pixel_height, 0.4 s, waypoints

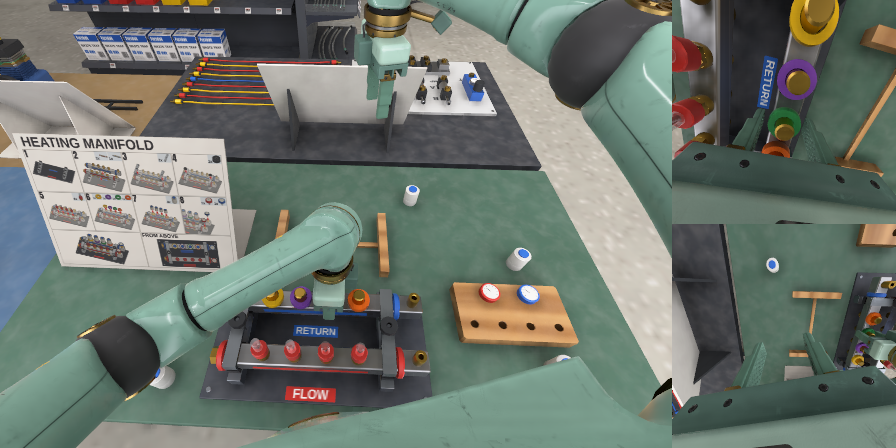R 77 312 526, 0 100 1, 21 1 -98, 53. L -11 546 240, -2 100 0, 4 1 100, 53. Base. Camera 631, 0 79 61, 100 0 0

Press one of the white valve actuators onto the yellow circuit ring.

R376101320 L329294101500500500500 B500500500
